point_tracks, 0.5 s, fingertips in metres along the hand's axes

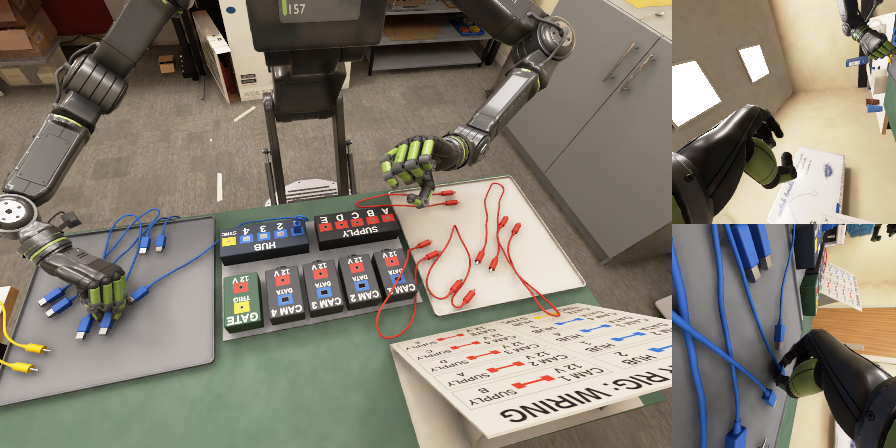R -429 170 592, 3 97 22, 99 -5 9, 1, tips 15 36 124, 15 60 126, 7 44 68, -10 40 61, -21 40 55. L 103 -42 486, -33 83 -46, 74 53 42, 14, tips 17 -27 107, 17 -67 108, 6 -43 75, -10 -40 66, -22 -39 60. Base. Camera 625, 5 -56 -82
0: (93.7, 252.6, 0.565)
1: (100.4, 314.0, 0.591)
2: (112.6, 313.1, 0.593)
3 thumb: (0.015, 0.036, 0.124)
4 index: (0.015, 0.060, 0.126)
5 middle: (0.007, 0.044, 0.068)
6 ring: (-0.010, 0.040, 0.061)
7 little: (-0.021, 0.040, 0.055)
10: (417.6, 140.9, 0.541)
11: (408.5, 201.8, 0.493)
12: (394.3, 189.6, 0.479)
13 thumb: (0.017, -0.027, 0.107)
14 index: (0.017, -0.067, 0.108)
15 middle: (0.006, -0.043, 0.075)
16 ring: (-0.010, -0.040, 0.066)
17 little: (-0.022, -0.039, 0.060)
base: (0.000, 0.000, 0.000)

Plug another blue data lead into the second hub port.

0: (84.2, 244.9, 0.542)
1: (91.8, 309.1, 0.568)
2: (103.7, 308.2, 0.570)
3 thumb: (0.016, 0.049, 0.119)
4 index: (0.018, 0.044, 0.120)
5 middle: (0.007, 0.044, 0.063)
6 ring: (-0.010, 0.041, 0.057)
7 little: (-0.022, 0.042, 0.051)
10: (417.7, 140.6, 0.542)
11: (408.6, 201.5, 0.494)
12: (394.3, 189.2, 0.480)
13 thumb: (0.017, -0.026, 0.107)
17 little: (-0.021, -0.039, 0.060)
